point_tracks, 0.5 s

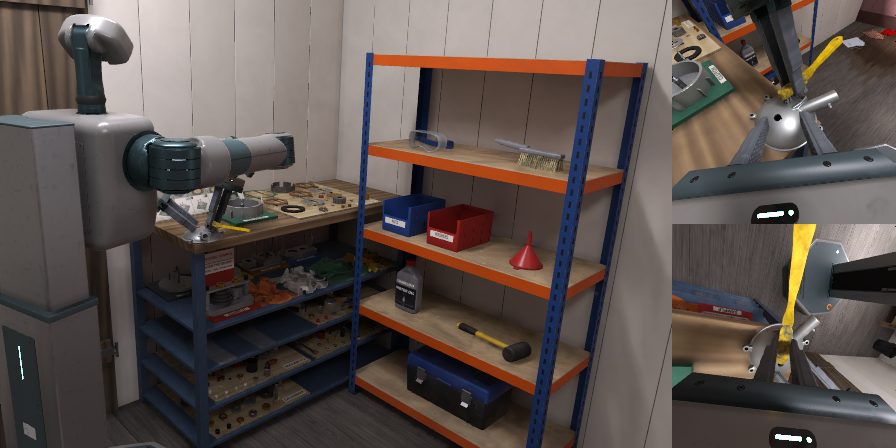R -416 -9 1927, -31 95 4, -58 -16 -80, 21. L -488 3 1945, 73 62 29, 15 27 -95, 57. Base. Camera 1470, 4 -96 -28
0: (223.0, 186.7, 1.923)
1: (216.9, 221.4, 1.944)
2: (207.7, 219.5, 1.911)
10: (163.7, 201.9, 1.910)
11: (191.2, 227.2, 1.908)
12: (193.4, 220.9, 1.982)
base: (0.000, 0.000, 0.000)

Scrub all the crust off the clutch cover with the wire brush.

0: (227.1, 190.1, 1.913)
1: (218.6, 224.4, 1.926)
2: (214.1, 223.5, 1.910)
10: (164.6, 205.0, 1.914)
11: (191.4, 231.1, 1.912)
12: (193.4, 224.7, 1.986)
base: (0.000, 0.000, 0.001)
